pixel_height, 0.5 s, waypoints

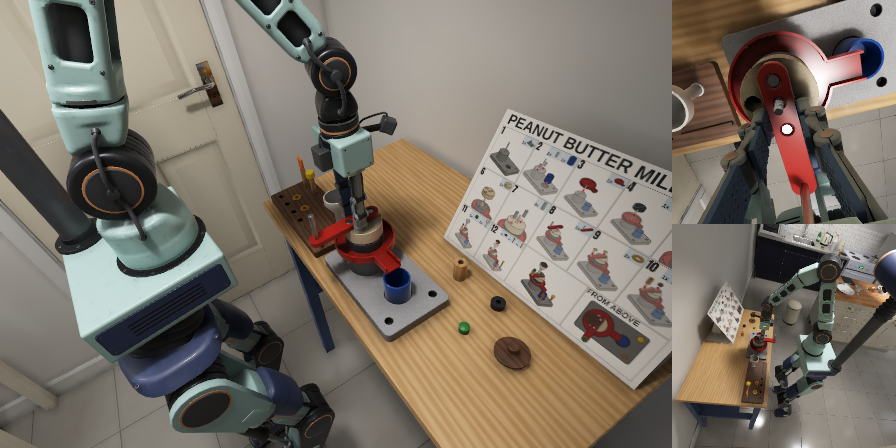R -39 470 545, 0 100 0, 50 0 -86, 28. Base. Camera 640, -11 67 74, 99 16 0

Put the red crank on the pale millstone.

R353214166499500500490
